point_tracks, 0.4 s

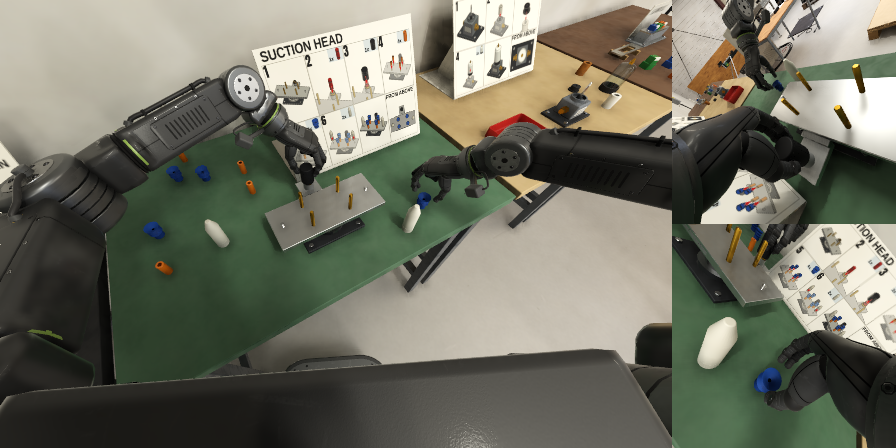R 215 -76 593, 0 54 84, -72 -58 37, 41, tips 13 12 104, 20 66 106, 5 67 105, -8 34 55, -18 33 50. L -68 -124 571, 0 55 84, -100 -1 0, 26, tips 13 -20 105, 21 -59 106, 6 -59 105, -8 -36 47, -18 -35 43. Base. Camera 506, 0 -55 -84
0: (444.2, 151.4, 0.492)
1: (437.0, 198.0, 0.581)
2: (414.8, 184.3, 0.604)
3: (0.013, 0.012, 0.104)
4: (0.020, 0.066, 0.106)
5: (0.005, 0.067, 0.105)
6: (-0.008, 0.034, 0.055)
7: (-0.018, 0.033, 0.050)
10: (298.8, 122.4, 0.471)
11: (295.0, 168.8, 0.571)
12: (315.2, 168.9, 0.571)
13: (0.013, -0.020, 0.105)
14: (0.021, -0.059, 0.106)
15: (0.006, -0.059, 0.105)
16: (-0.008, -0.036, 0.047)
17: (-0.018, -0.035, 0.043)
base: (0.000, 0.000, 0.000)

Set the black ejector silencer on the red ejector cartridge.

0: (444.2, 151.5, 0.492)
1: (437.1, 198.1, 0.581)
2: (414.8, 184.4, 0.604)
6: (-0.009, 0.033, 0.056)
7: (-0.018, 0.033, 0.049)
10: (299.1, 122.2, 0.471)
11: (294.2, 164.6, 0.578)
12: (316.6, 172.7, 0.564)
13: (0.013, -0.014, 0.105)
14: (0.020, -0.065, 0.105)
15: (0.006, -0.066, 0.105)
16: (-0.008, -0.035, 0.051)
17: (-0.018, -0.033, 0.046)
